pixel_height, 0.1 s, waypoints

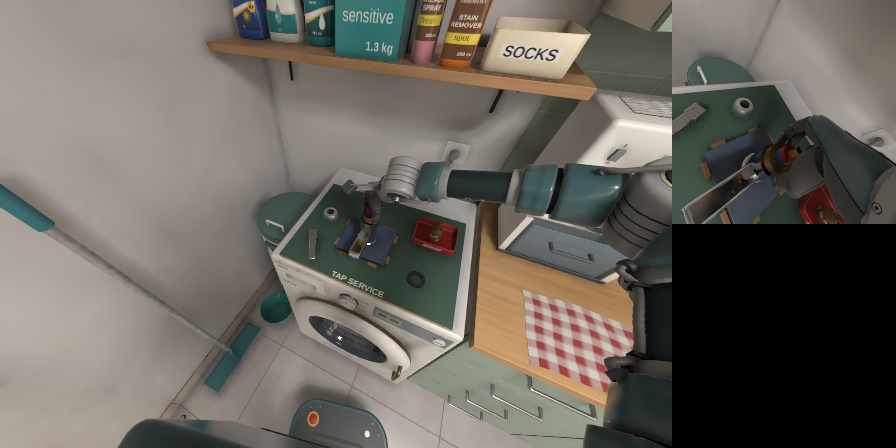R 102 466 454, 0 100 -1, -10 1 99, 40, tips 13 21 124, 24 76 125, 6 76 125, -10 40 60, -21 40 54. Base. Head 12 48. Camera 602, 0 75 66, 100 0 0

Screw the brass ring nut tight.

R371212137500580499486t505524493i498487498m500488497r500500497l500500499 B500500500 E498499
